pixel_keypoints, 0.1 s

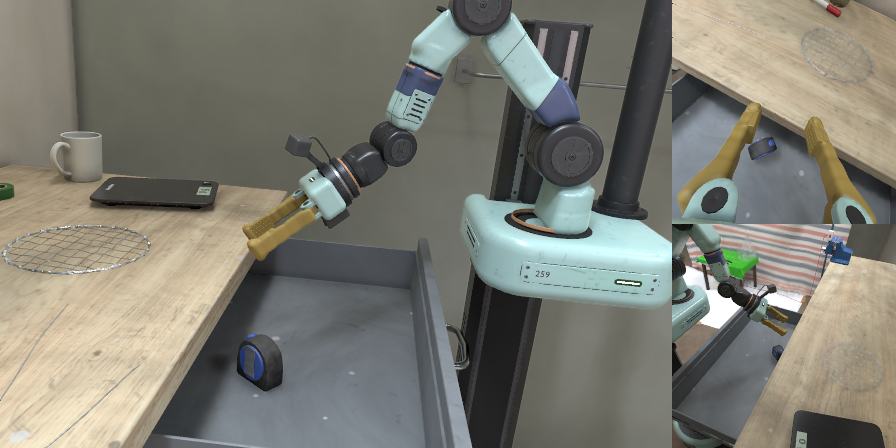R -105 19 786, -82 58 -3, -24 -28 93, 55. Camera 473, 8 -95 -30

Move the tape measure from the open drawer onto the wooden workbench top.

R505465462432564451434524506
